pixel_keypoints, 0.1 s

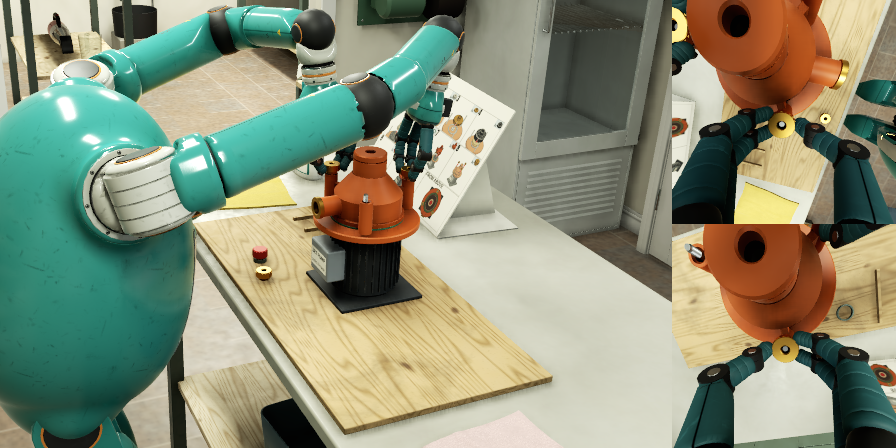R 130 -97 1620, -20 92 33, -25 -37 89, 21, tips 0 -20 145, 12 18 146, -12 19 146. L -10 -107 1631, 12 94 32, -81 27 -51, 21, tips 0 19 145, 12 -20 147, -12 -18 147. Base. Camera 813, 4 -91 -42

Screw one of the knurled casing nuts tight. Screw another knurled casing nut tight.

R588319501571420504574415496t500505498i500497499m500497499 L485310501486411507500408495t500494499i500506498m500506498 B500500500
